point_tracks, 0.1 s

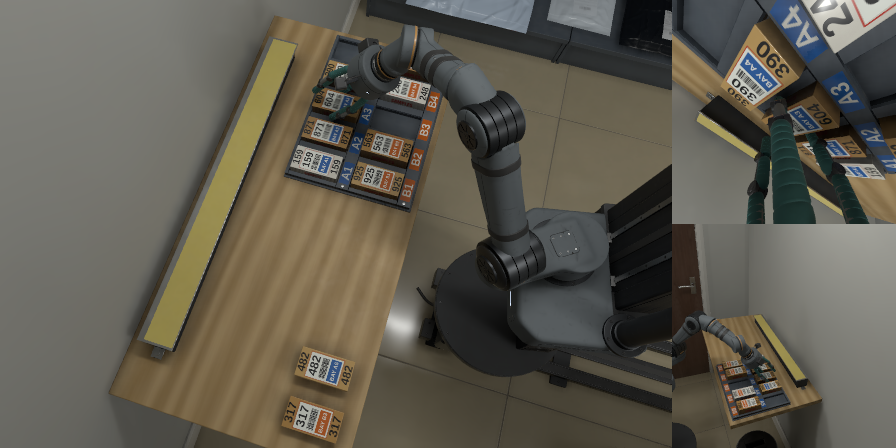R -10 -298 1220, -54 12 83, 79 43 45, 68. Camera 1028, 0 -34 -94
0: (359.9, 80.0, 1.120)
1: (315.7, 87.6, 1.200)
2: (345.0, 107.5, 1.240)

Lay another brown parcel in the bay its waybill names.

0: (359.8, 80.5, 1.122)
1: (313.8, 86.8, 1.199)
2: (346.8, 109.2, 1.244)
